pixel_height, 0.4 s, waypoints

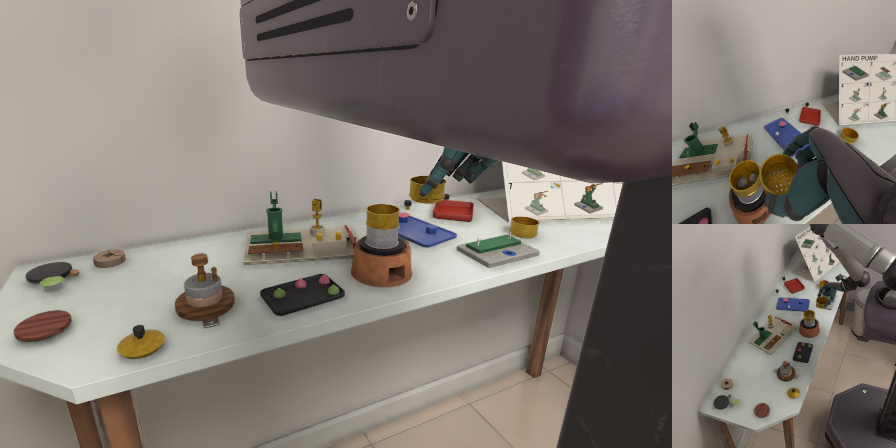R 153 175 649, -54 82 19, 33 0 94, 36, tips 15 11 124, 15 79 125, 6 45 62, -10 43 56, -22 42 51. Base. Camera 352, 0 36 93, 100 0 0

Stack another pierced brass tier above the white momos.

R394185164500500500485t501513499i501487499m500499501r500500500l500500500
